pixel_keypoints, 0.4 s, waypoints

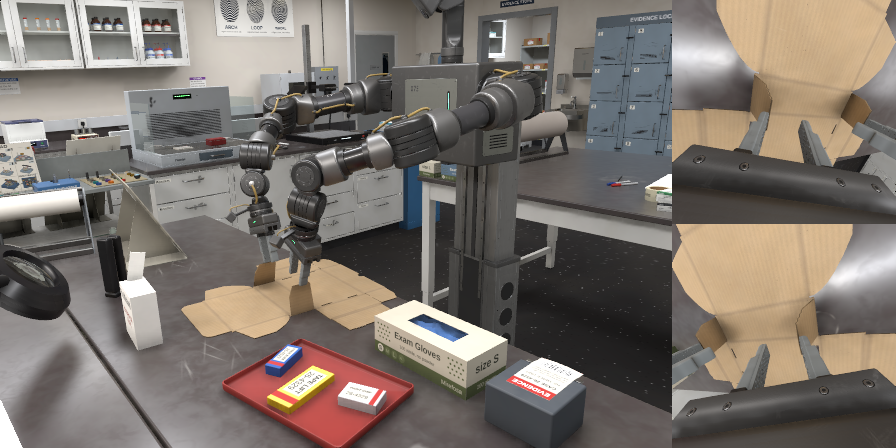R -182 94 1470, 20 98 1, -50 9 86, 43. L -96 128 1338, -14 85 52, -52 -51 69, 43. Base. Camera 582, -4 -96 -28

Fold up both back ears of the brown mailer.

R427509505444565487435574492 L465540513451572524462602527 B500500500
